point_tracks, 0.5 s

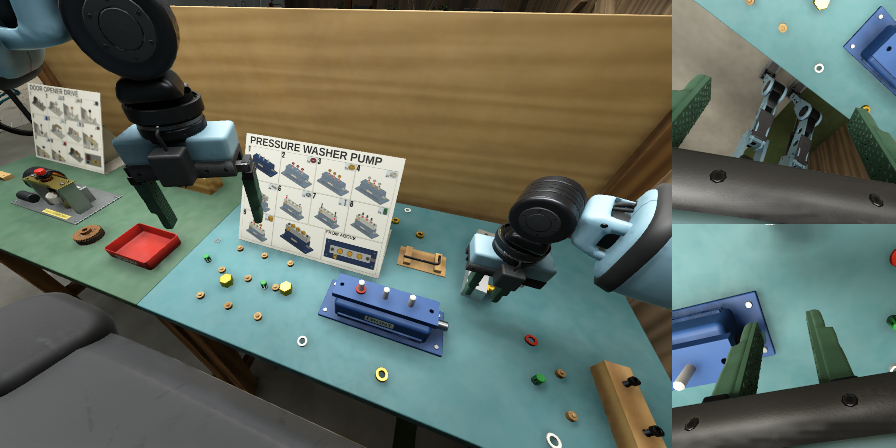R 279 128 479, 1 71 71, 94 24 -25, 36. L -171 -12 350, 0 73 68, 100 -7 7, 110. Base. Camera 543, 0 -73 -68
0: (512.6, 250.3, 0.394)
1: (466.0, 285.7, 0.486)
2: (497.7, 294.7, 0.472)
10: (175.1, 129.2, 0.269)
11: (259.8, 211.3, 0.355)
12: (163.7, 217.4, 0.346)
base: (0.000, 0.000, 0.000)

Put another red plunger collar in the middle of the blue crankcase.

0: (580.5, 289.4, 0.410)
1: (523.4, 318.1, 0.500)
2: (555.8, 327.5, 0.486)
10: (174.9, 129.4, 0.269)
11: (259.6, 211.5, 0.355)
12: (163.4, 217.4, 0.345)
